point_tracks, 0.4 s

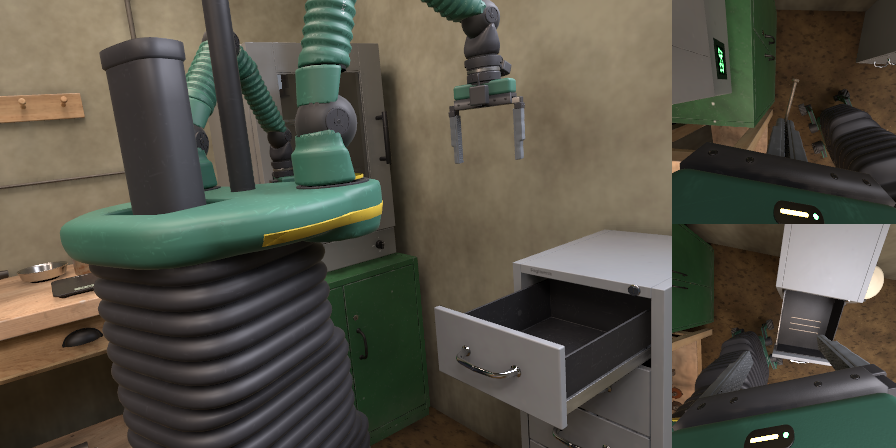R 309 -139 957, 11 98 17, 82 1 -57, 110. L -144 -7 1463, 9 97 22, 38 17 -91, 3. Base. Camera 480, -11 -98 -17
0: (483.6, 93.8, 0.936)
1: (456.0, 156.7, 0.994)
2: (520.4, 151.9, 0.920)
10: (284.1, 182.6, 1.436)
11: (289.8, 221.4, 1.453)
12: (287.6, 220.2, 1.474)
base: (0.000, 0.000, 0.000)

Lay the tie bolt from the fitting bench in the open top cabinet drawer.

0: (483.5, 93.8, 0.936)
1: (456.0, 156.8, 0.994)
2: (520.4, 151.9, 0.920)
10: (284.0, 182.5, 1.436)
11: (289.6, 221.3, 1.454)
12: (287.7, 220.2, 1.472)
base: (-0.003, 0.006, -0.232)
